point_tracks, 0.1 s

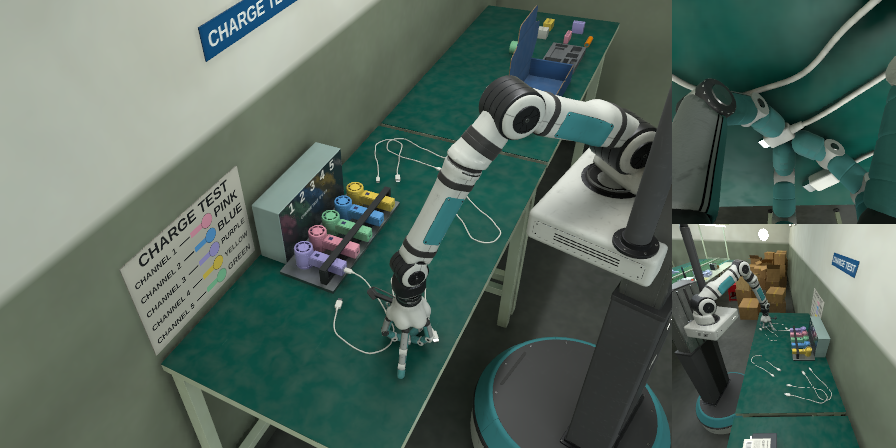R 179 286 1520, 7 76 65, 99 -10 1, 12, tips 0 -13 132, 109 -35 133, 8 12 132, -8 12 132, -108 -35 133. Base. Camera 1218, -7 -76 -65
0: (407.6, 305.8, 1.442)
1: (400.7, 338.8, 1.520)
2: (413.6, 337.5, 1.520)
3: (0.000, -0.013, 0.132)
4: (0.109, -0.035, 0.133)
5: (0.008, 0.012, 0.132)
6: (-0.008, 0.012, 0.132)
7: (-0.108, -0.035, 0.133)
base: (0.000, 0.000, 0.000)

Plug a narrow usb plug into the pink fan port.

0: (407.5, 304.1, 1.438)
1: (403.1, 337.0, 1.516)
2: (411.1, 336.2, 1.516)
3: (0.000, -0.011, 0.130)
4: (0.103, -0.033, 0.138)
5: (0.007, 0.010, 0.130)
6: (-0.007, 0.010, 0.130)
7: (-0.102, -0.033, 0.138)
